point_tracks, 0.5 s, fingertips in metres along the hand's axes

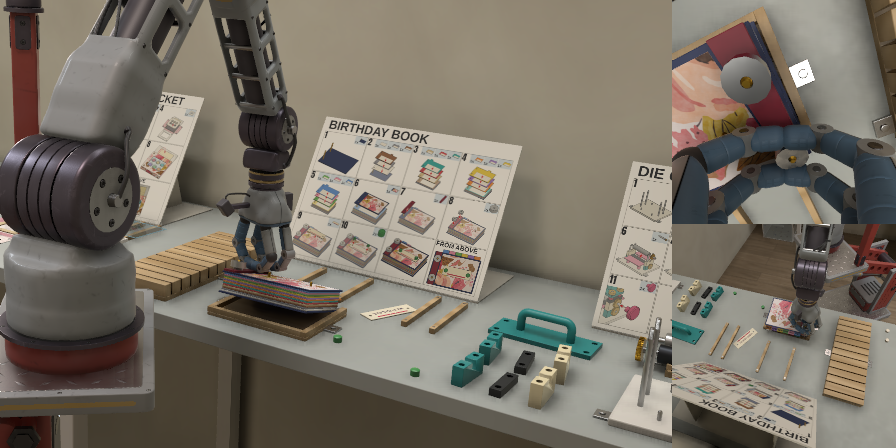R -126 82 1569, -6 96 27, -63 -24 74, 0, tips 18 -5 126, 18 5 126, -18 4 131, -18 -5 131. Base. Camera 557, 6 -96 -27
0: (264.4, 202.8, 1.537)
1: (265.0, 272.2, 1.561)
2: (258.4, 268.9, 1.576)
3 thumb: (0.018, -0.005, 0.126)
4 index: (0.018, 0.005, 0.126)
5 middle: (-0.018, 0.004, 0.131)
6 ring: (-0.018, -0.005, 0.131)
base: (0.000, 0.000, 0.000)

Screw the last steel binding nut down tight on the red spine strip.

0: (267.6, 205.3, 1.538)
1: (267.3, 274.5, 1.563)
2: (262.6, 270.9, 1.579)
3 thumb: (0.018, 0.008, 0.118)
4 index: (0.018, -0.014, 0.112)
5 middle: (-0.018, -0.023, 0.107)
6 ring: (-0.018, 0.023, 0.106)
